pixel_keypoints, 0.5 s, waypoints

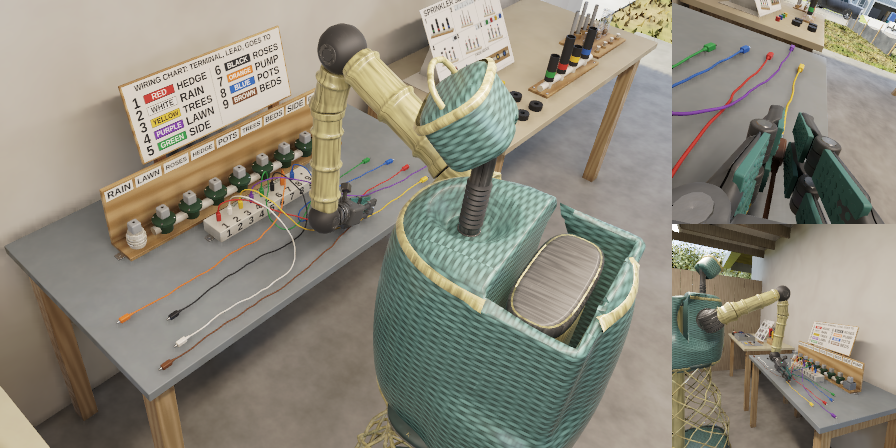R 94 -55 2058, 55 -17 82, 79 43 -44, 12. Base. Camera 1355, 5 -76 -65

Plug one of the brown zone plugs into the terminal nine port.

R502387484509410489515413492 B500500500
